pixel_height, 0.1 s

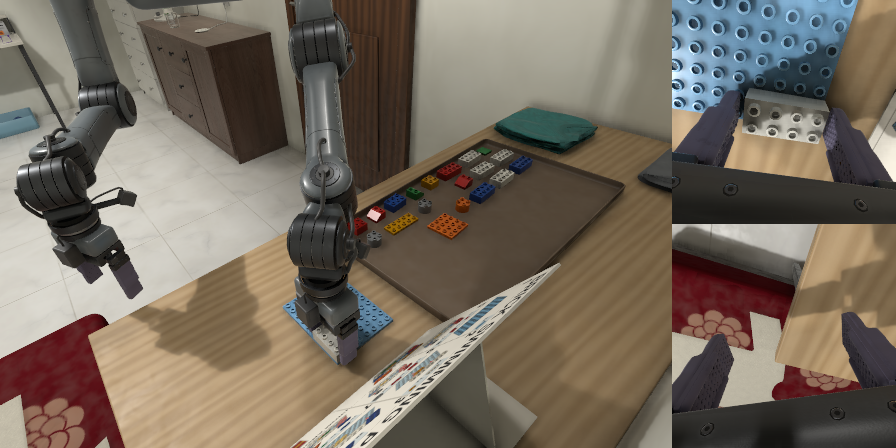R -442 482 493, 0 100 0, 91 1 -41, 94. L -47 535 389, 0 100 0, 64 0 -77, 73. Base. Camera 560, -5 61 79, 100 7 0

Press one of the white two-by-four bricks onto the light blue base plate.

R111280078 L330337026500500500503 B500500500
